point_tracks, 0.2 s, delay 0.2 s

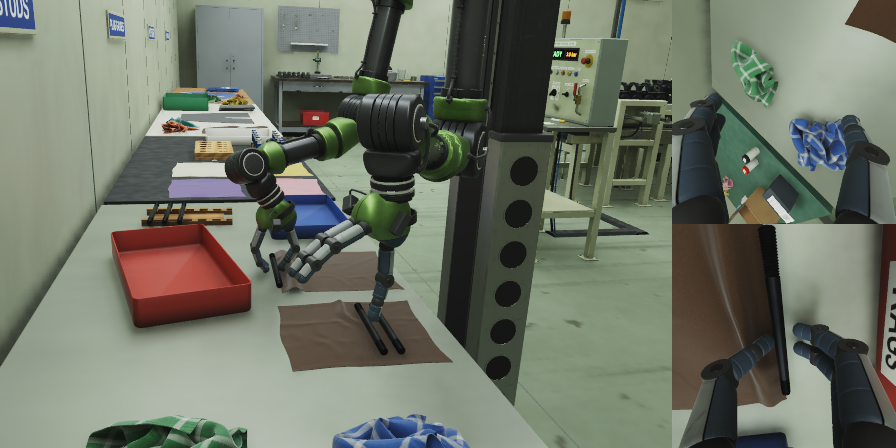R -142 92 1343, -8 96 27, -98 -2 -21, 20, tips 0 -19 146, 12 18 146, -12 18 146. L 6 91 792, -51 86 -6, 67 45 59, 126, tips 0 75 145, 12 -74 147, -12 -74 147. Base. Camera 1316, 4 -96 -29
0: (275.4, 212.5, 1.310)
1: (281.4, 263.3, 1.347)
2: (264.0, 263.1, 1.339)
3: (0.000, -0.019, 0.146)
4: (0.012, 0.018, 0.146)
5: (-0.012, 0.018, 0.146)
10: (384.5, 214.2, 0.800)
11: (373.8, 310.0, 0.835)
12: (300.8, 268.7, 0.749)
13: (0.000, 0.075, 0.145)
14: (0.012, -0.074, 0.147)
15: (-0.012, -0.074, 0.147)
base: (0.000, 0.000, 0.000)

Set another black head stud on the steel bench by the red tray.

0: (268.5, 212.6, 1.307)
1: (274.5, 263.4, 1.344)
2: (257.4, 263.3, 1.335)
3: (0.000, -0.018, 0.145)
4: (0.012, 0.017, 0.146)
5: (-0.012, 0.017, 0.146)
10: (384.5, 214.2, 0.800)
11: (373.7, 310.0, 0.835)
12: (300.8, 268.6, 0.749)
